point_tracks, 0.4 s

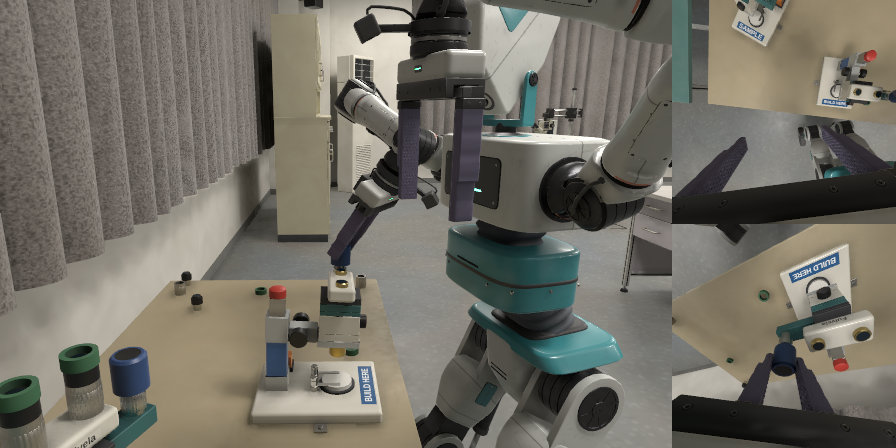R 10 51 944, -49 75 44, -49 18 -85, 38. L 117 -31 575, 0 97 24, -27 -23 94, 128. Base. Camera 1284, 0 -97 -24
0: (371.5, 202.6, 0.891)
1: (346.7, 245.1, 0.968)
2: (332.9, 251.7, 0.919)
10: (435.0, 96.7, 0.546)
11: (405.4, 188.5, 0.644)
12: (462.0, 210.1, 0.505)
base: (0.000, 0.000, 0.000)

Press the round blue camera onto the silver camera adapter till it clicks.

0: (371.4, 207.7, 0.893)
1: (342.2, 251.9, 0.955)
2: (337.5, 254.2, 0.938)
10: (435.2, 96.6, 0.546)
11: (405.5, 188.4, 0.644)
12: (462.2, 210.1, 0.505)
